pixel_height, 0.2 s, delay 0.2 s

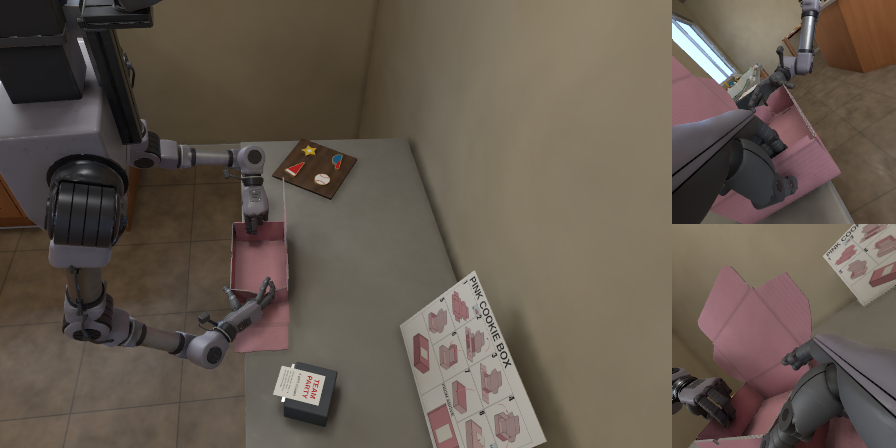R -152 1180 754, -8 14 99, 98 -16 10, 96, tips 14 -19 120, 26 104 125, 5 109 125, -11 40 66, -27 38 60. L -171 1198 981, 3 98 -17, -15 17 97, 12, tips 15 -34 124, 22 -61 125, 5 -61 125, -12 -43 56, -28 -40 51. Base. Camera 1252, 6 76 65, 100 -8 0

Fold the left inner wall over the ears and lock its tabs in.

R248284072501500498500t501502501i500502500m500497501r500500500l500500501 L250227054500500500502t500500500i500499501m500499500r500502505l500502504 B500500500
